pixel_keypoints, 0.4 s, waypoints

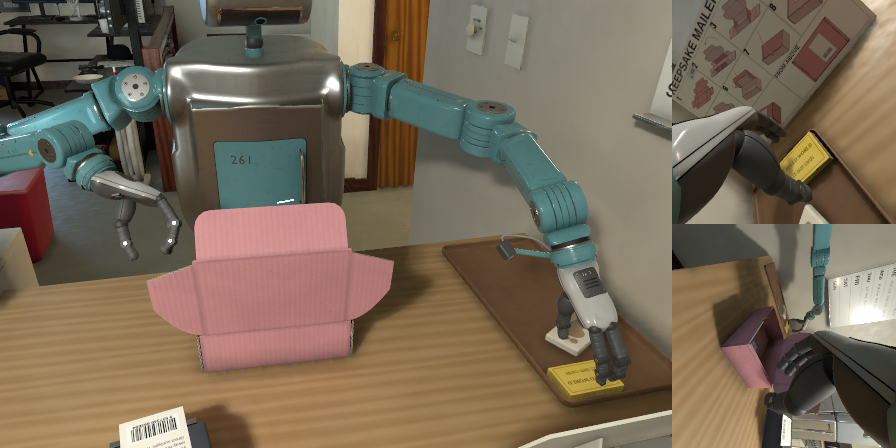R -303 41 850, 19 98 -11, 98 -19 2, 39, tips 15 20 124, 21 74 125, 4 74 125. L 370 192 780, 16 85 50, -24 -46 85, 81, tips 15 1 124, 21 -95 125, 4 -95 125. Base. Camera 593, 1 -88 -47

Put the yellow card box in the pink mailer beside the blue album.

R303430500295541500333531500t500500500i500501500m500500500 L740620525715677524757749521t500500500i500500500m500500500
